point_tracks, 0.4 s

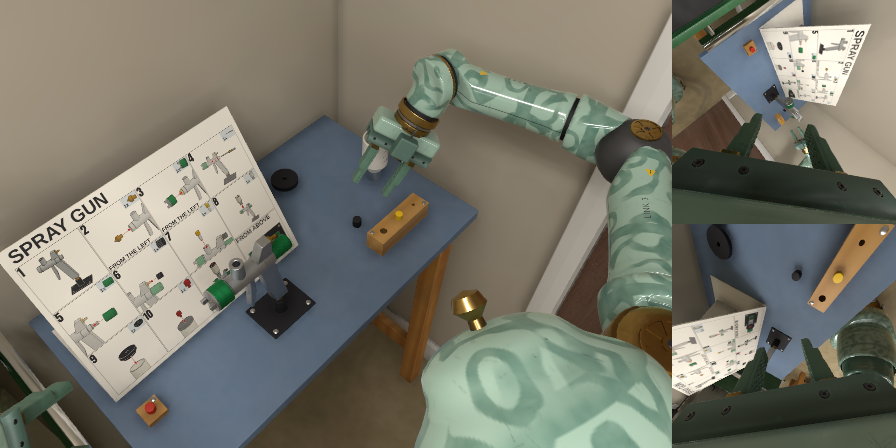R 64 -72 990, -47 71 52, 89 39 26, 48. L -272 201 583, 17 -18 97, -19 -97 -15, 60. Base. Camera 905, 0 -63 -78
0: (409.7, 124.5, 0.927)
1: (354.9, 172.8, 0.981)
2: (389.3, 188.9, 0.998)
10: (-27.9, 499.5, 0.467)
11: (54.8, 386.1, 0.577)
12: (75.0, 459.1, 0.589)
base: (0.000, 0.000, 0.000)

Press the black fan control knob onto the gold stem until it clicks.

0: (408.3, 158.3, 0.945)
1: (355.5, 197.6, 1.015)
2: (385.4, 196.1, 1.053)
10: (-27.9, 499.5, 0.467)
11: (54.8, 386.0, 0.577)
12: (75.0, 459.0, 0.589)
